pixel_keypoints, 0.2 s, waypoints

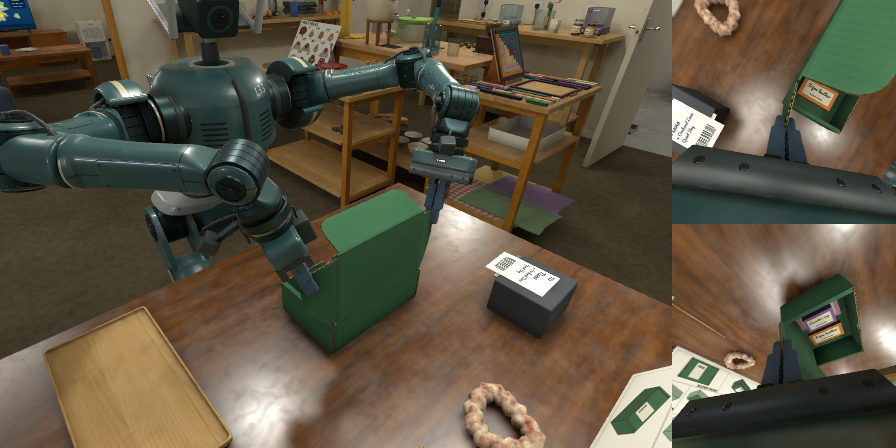R -42 89 588, 34 72 60, -38 -48 79, 2. L 182 -14 755, -18 96 20, -86 -25 45, 2. Base. Camera 1314, 2 -84 -54

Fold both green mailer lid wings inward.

R434482566469582535470571530 L586391521578486503586486513 B500500500
